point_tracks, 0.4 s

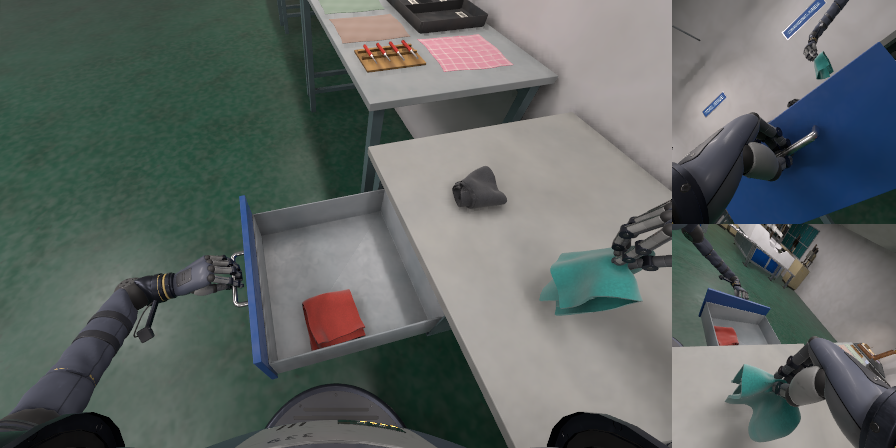R 433 51 434, -23 45 86, -82 -57 7, 0, tips 16 35 125, 21 51 126, 4 50 125, -13 47 121, -28 49 109. L -241 145 715, 73 21 65, -61 61 50, 0, tips 14 -41 123, 23 -50 123, 5 -49 123, -13 -53 121, -28 -59 109. Base. Head 0 54. Camera 1371, 0 -58 -81
0: (741.2, 220.2, 0.331)
1: (631.6, 261.0, 0.433)
2: (619.3, 253.1, 0.435)
3: (0.016, 0.035, 0.125)
4: (0.021, 0.051, 0.126)
5: (0.004, 0.050, 0.125)
6: (-0.013, 0.047, 0.121)
7: (-0.028, 0.049, 0.109)
10: (184.8, 277.9, 0.637)
11: (235.2, 284.1, 0.720)
12: (238.8, 280.0, 0.710)
13: (0.014, -0.041, 0.123)
14: (0.023, -0.050, 0.123)
15: (0.005, -0.049, 0.123)
16: (-0.013, -0.053, 0.121)
17: (-0.028, -0.059, 0.109)
base: (0.000, 0.000, 0.000)
head: (0.000, 0.944)

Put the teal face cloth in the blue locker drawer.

0: (753.5, 226.5, 0.325)
1: (639.3, 265.8, 0.428)
2: (627.2, 257.8, 0.430)
3: (0.017, 0.056, 0.117)
4: (0.020, 0.040, 0.121)
5: (0.004, 0.047, 0.123)
6: (-0.012, 0.047, 0.122)
10: (194.2, 272.0, 0.640)
11: (243.6, 280.1, 0.720)
12: (247.4, 276.2, 0.709)
13: (0.021, -0.078, 0.102)
14: (0.019, -0.034, 0.115)
15: (0.005, -0.045, 0.120)
16: (-0.012, -0.049, 0.119)
17: (-0.027, -0.057, 0.109)
base: (0.000, 0.000, 0.031)
head: (-0.001, 0.942)
